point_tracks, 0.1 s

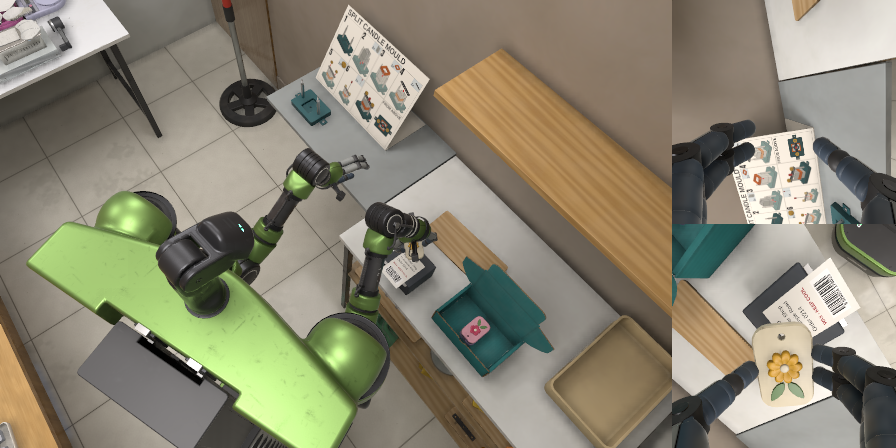R 221 59 1420, 14 35 92, -99 13 10, 47, tips 0 -32 145, 12 32 147, -12 32 146. L 61 -160 1482, 73 -20 66, -53 44 72, 53, tips 0 36 145, 12 -34 147, -12 -34 147. Base. Camera 2271, 1 -44 -90
0: (412.6, 229.2, 1.309)
1: (424.4, 242.0, 1.417)
2: (400.9, 245.1, 1.424)
3: (0.000, -0.032, 0.145)
4: (0.012, 0.032, 0.147)
5: (-0.012, 0.032, 0.146)
10: (325.7, 174.5, 1.403)
11: (348.8, 175.3, 1.508)
12: (362.6, 162.7, 1.455)
13: (0.000, 0.036, 0.145)
14: (0.012, -0.034, 0.147)
15: (-0.012, -0.034, 0.147)
base: (0.000, 0.000, 0.000)

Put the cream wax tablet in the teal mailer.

0: (412.2, 228.7, 1.310)
1: (421.5, 242.0, 1.418)
2: (403.3, 244.3, 1.423)
3: (0.000, -0.019, 0.142)
4: (0.012, 0.021, 0.145)
5: (-0.012, 0.022, 0.144)
10: (325.1, 174.4, 1.403)
11: (348.4, 175.3, 1.508)
12: (362.1, 162.6, 1.455)
14: (0.012, -0.035, 0.147)
15: (-0.012, -0.035, 0.147)
base: (-0.023, -0.034, -0.052)
